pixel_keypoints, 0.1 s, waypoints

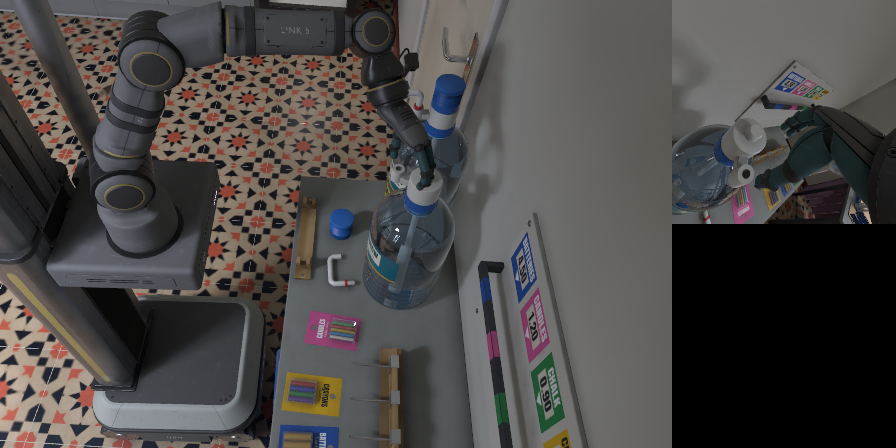R 119 -93 847, 1 66 75, 52 64 -57, 69, tips 13 -2 105, 20 80 105, 5 80 106. Base. Camera 1010, 5 -58 -81

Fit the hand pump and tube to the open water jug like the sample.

R566319497544392496582435493t500500500i500500500m500500500 B500499500
